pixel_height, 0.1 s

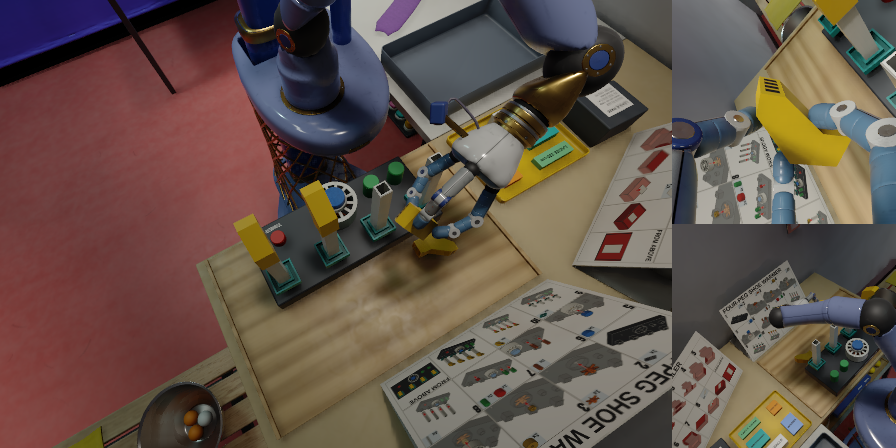R 102 437 194, -64 59 -49, 39 80 45, 40, tips 0 -26 145, 26 15 146, -24 14 146. Base. Camera 726, -6 92 40, 100 6 0

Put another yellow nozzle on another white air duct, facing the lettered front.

R410185318469518511485t500501500i492497497m506500498 B500500500
